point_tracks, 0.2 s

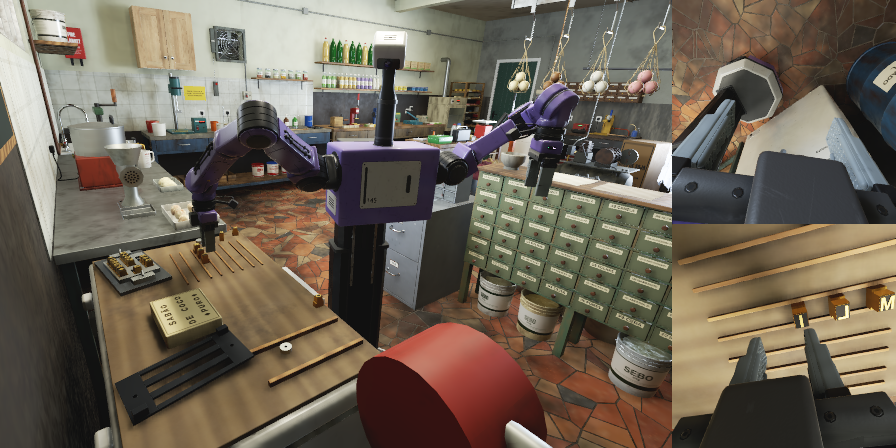R -408 68 1136, -3 93 35, -55 -31 77, 40. L 528 -98 938, -4 94 35, -23 33 -91, 94. Base. Camera 562, 3 -93 -36
0: (203.8, 208.6, 1.093)
1: (210.0, 247.7, 1.112)
2: (204.9, 240.9, 1.159)
10: (546.1, 139.4, 0.896)
11: (541.5, 191.1, 0.886)
12: (529.3, 180.9, 0.990)
base: (0.000, 0.000, 0.000)

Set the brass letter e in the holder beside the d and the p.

0: (203.4, 208.5, 1.094)
1: (209.6, 247.5, 1.113)
2: (204.6, 240.8, 1.160)
10: (545.6, 139.1, 0.895)
11: (541.0, 190.9, 0.884)
12: (528.9, 180.6, 0.989)
base: (0.000, 0.000, -0.096)
